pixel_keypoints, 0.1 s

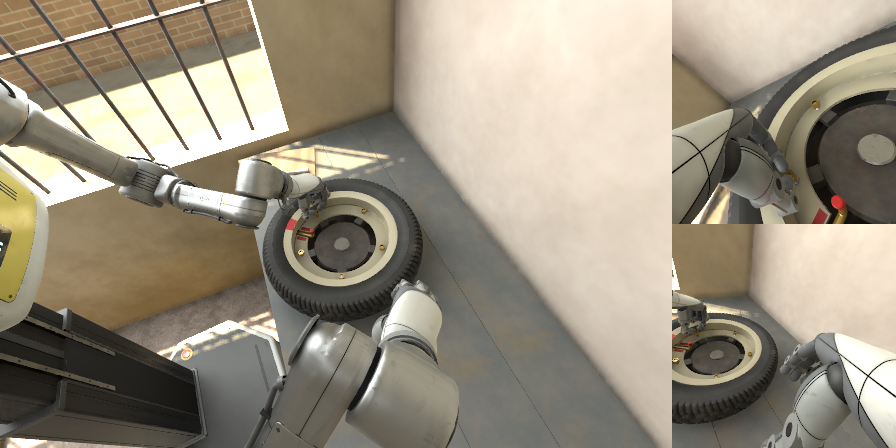R 78 152 516, -16 41 90, 59 -69 41, 80, tips 11 2 134, 25 99 135, 7 99 135, -11 100 131. L -52 -34 885, 13 58 80, -71 62 -34, 0, tips 18 -39 123, 19 -62 124, 7 -47 73, -11 -45 65. Base. Camera 768, -12 -59 -80

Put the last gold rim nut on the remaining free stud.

R577623500532682502564608498t500501500i500500500m500500500r500500500 L471437507t500497499i500503499m500499500r500500500 B500500500
